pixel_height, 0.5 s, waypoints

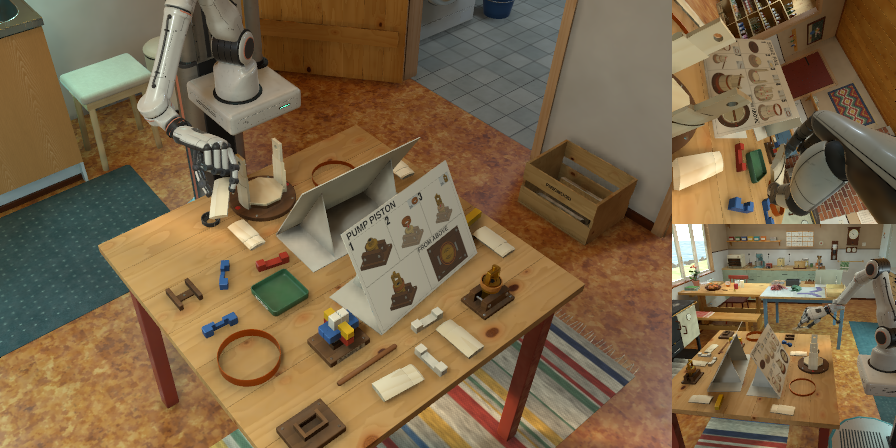R -325 1264 1528, 20 77 -61, 91 -37 -17, 32, tips 21 31 176, 21 103 178, 9 64 89, -14 60 80, -31 60 72. Base. Camera 1464, 0 68 74, 100 0 0

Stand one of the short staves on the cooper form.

R234174228531448527485t502531492i504469492m500500500r499500501l501500500 B500500500
